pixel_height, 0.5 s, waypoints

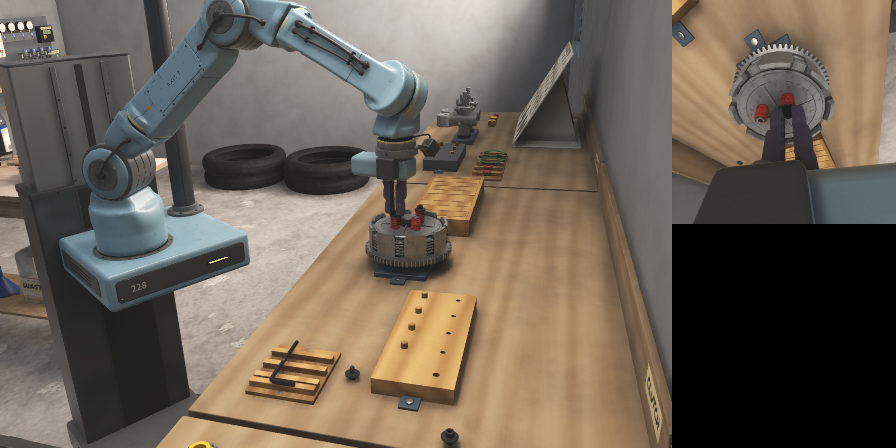R 87 349 997, 0 100 0, -84 0 54, 8. Base. Camera 460, -2 35 94, 100 5 0

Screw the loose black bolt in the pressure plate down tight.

R394207110500634500492
